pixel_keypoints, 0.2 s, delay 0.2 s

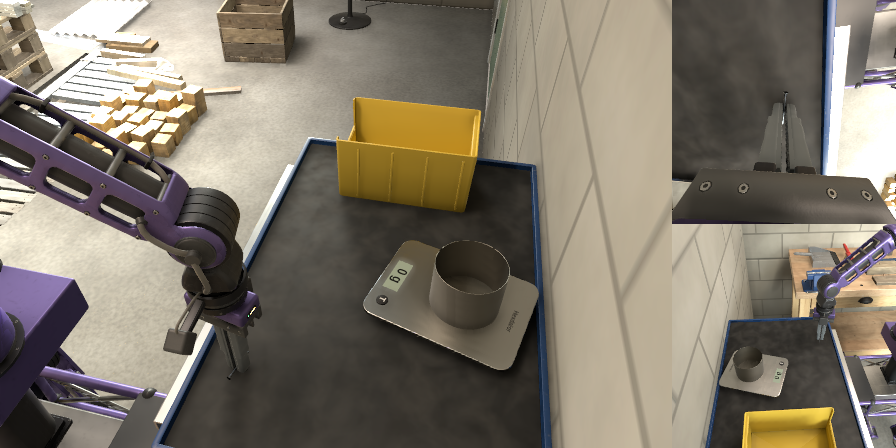R -131 183 705, 2 73 68, -90 -28 33, 4. Camera 621, -2 -74 -68

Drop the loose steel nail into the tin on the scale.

R386611492408701494395693492
